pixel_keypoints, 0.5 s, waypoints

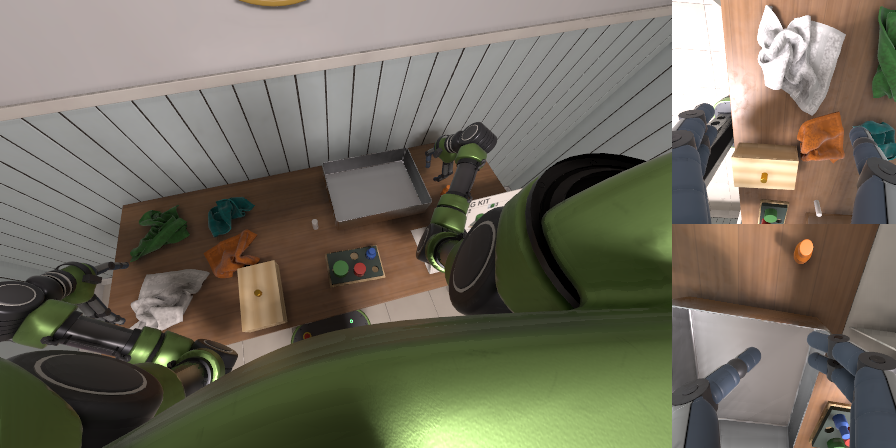R 373 -203 923, -1 43 90, 47 80 -38, 45, tips 0 -32 145, 12 31 147, -12 31 147. L -567 179 630, 0 43 90, -23 -88 42, 126, tips 0 75 145, 12 -74 147, -12 -74 147. Base. Camera 935, 0 -43 -90

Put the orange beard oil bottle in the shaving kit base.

R632393552611414548623435545t500499501i500500500m500500500 L239586500 B500500500
